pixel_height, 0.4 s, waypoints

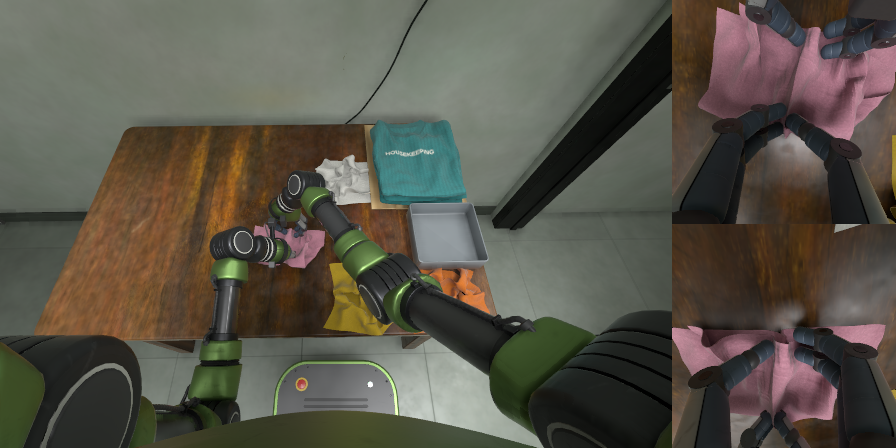R -141 844 455, 2 100 -4, 100 -2 0, 19, tips 0 -18 142, 12 18 144, -12 18 144. L -165 818 361, -5 95 31, 100 5 1, 0, tips 0 11 146, 12 -6 147, -12 -6 147. Base. Head 0 60. Camera 859, 0 87 50, 100 0 0

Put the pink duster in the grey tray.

R287230016500500500481t500510498i500490498m500490498 L278255042t500491497i500506498m500506498 B500500500 E501500
